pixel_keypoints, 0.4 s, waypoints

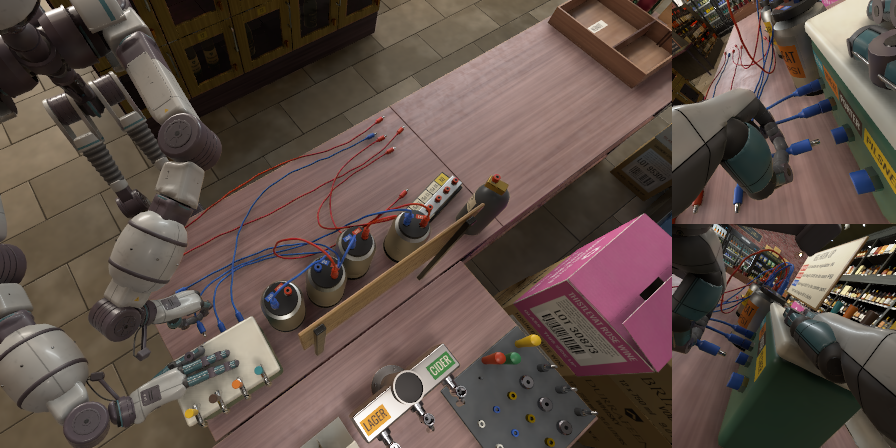R -355 396 983, 38 18 91, 84 -48 -26, 33, tips 67 130 91, 38 177 119, 7 190 125. L -396 270 1083, 3 49 87, -75 59 -30, 0, tips 24 -48 133, 28 -64 136, 9 -56 78. Base. Camera 1184, 4 -40 -91

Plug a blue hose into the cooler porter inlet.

R331739535362731528372722533t502499500i499497503m500491510 L347622503360644502366637502t502490495i502510494m500500499 B500500500
